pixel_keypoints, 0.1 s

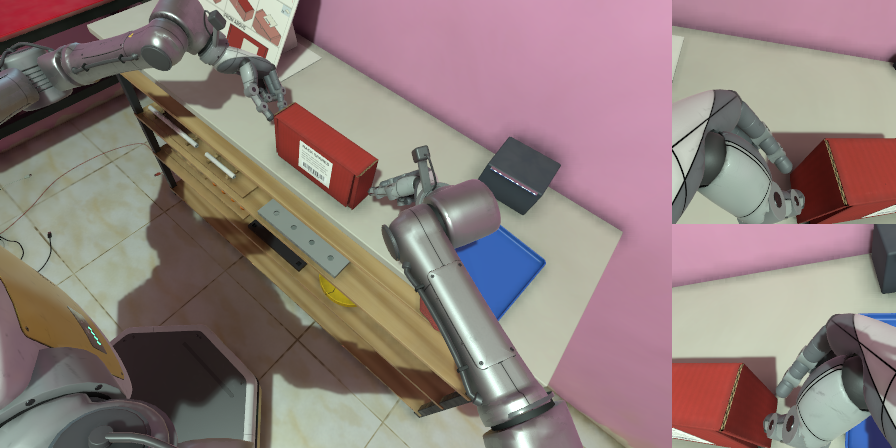R 85 -68 689, -71 1 70, 65 -38 66, 9, tips 16 33 134, 17 68 135, 7 47 81, -11 44 72. L -128 -237 774, 39 88 26, -56 45 -69, 9, tips 16 -33 134, 17 -68 135, 6 -47 80, -11 -44 72. Base. Camera 1372, 9 -53 -84

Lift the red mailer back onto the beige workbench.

R595446485539450506547442495t500500500i500501500m500500500r500499500 L405251486434336504441329494t500499500i500500500m500500500r500501500 B500500500
